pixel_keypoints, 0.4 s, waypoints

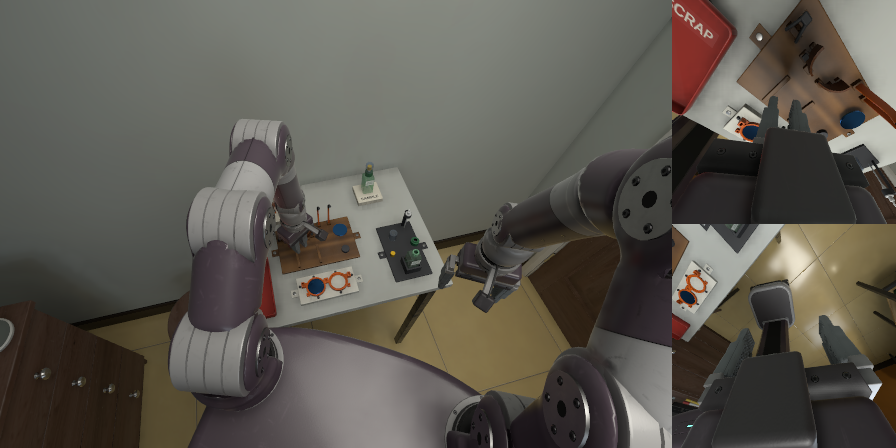R 267 127 657, 0 55 84, 96 24 -16, 94. L -110 64 985, 1 54 84, 65 -64 41, 19. Base. Camera 932, 0 -55 -84

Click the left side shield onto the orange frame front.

R655552500 L449473538459500534450512535 B500500500
